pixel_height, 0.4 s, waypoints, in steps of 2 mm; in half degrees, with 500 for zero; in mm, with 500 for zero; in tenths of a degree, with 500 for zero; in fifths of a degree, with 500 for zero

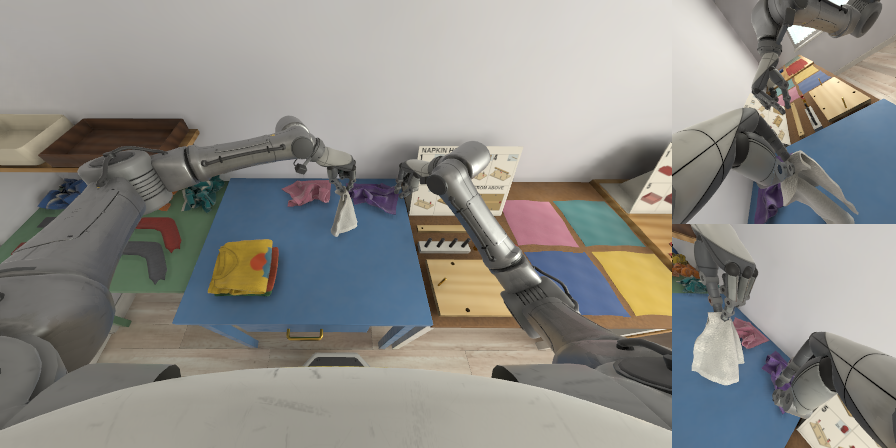R 205 524 504, -17 99 0, -37 -6 93, 0, tips 17 38 133, 20 59 137, 7 47 79, -11 44 70. L 28 512 510, 14 99 -1, -98 14 -15, 0, tips 17 -42 134, 18 -60 135, 7 -48 68, -11 -47 60. Base. Head 0 54. Camera 1577, 0 81 58, 100 0 0

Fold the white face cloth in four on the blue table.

R395197519499505512506t499498500i498507499m500500501r500500502 L340190532496479500500t501484494i501515494m500500500r500501500 B500501500
